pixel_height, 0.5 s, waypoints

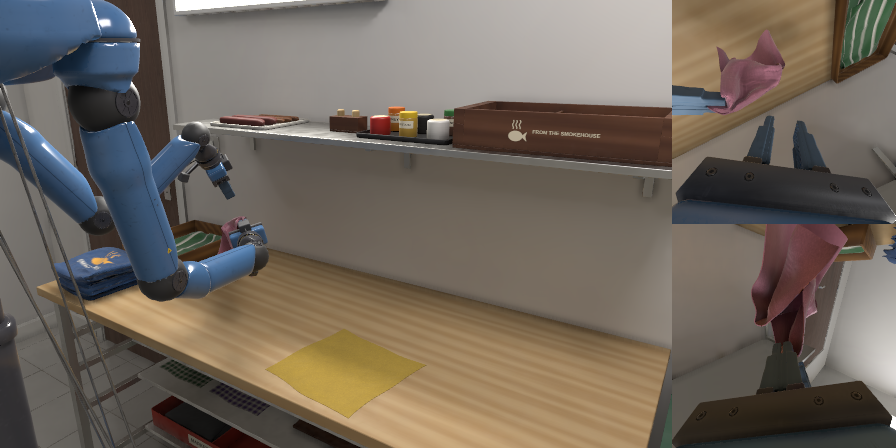R -276 478 1514, -26 -7 96, -94 23 -24, 2. L -329 388 1574, 21 81 55, -41 -44 80, 29. Base. Camera 724, -1 30 95, 100 2 0

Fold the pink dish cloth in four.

R247217276498493469499 L225187343500501499501 B500500500
